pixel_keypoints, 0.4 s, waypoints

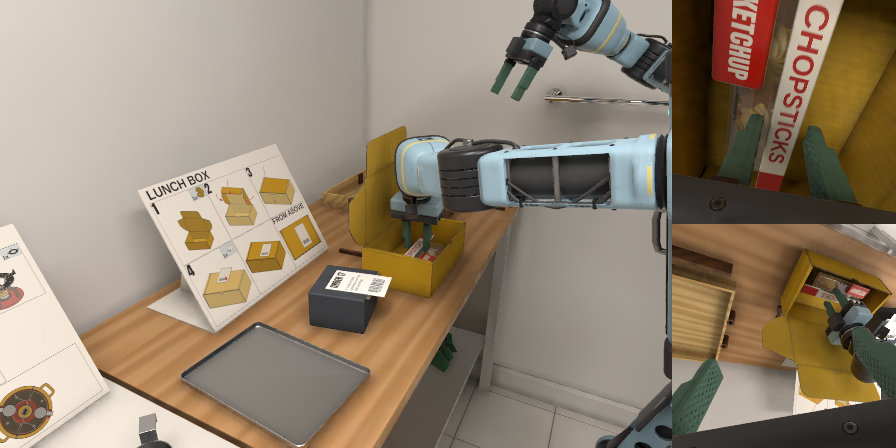R 404 -314 1113, -41 86 32, 8 38 -92, 110. L 192 47 1110, 9 87 48, -87 -17 46, 35. Base. Camera 1381, -2 -92 -38

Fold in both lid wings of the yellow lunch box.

R673270547635331523657341547 L578430451566496460592503458 B500500500
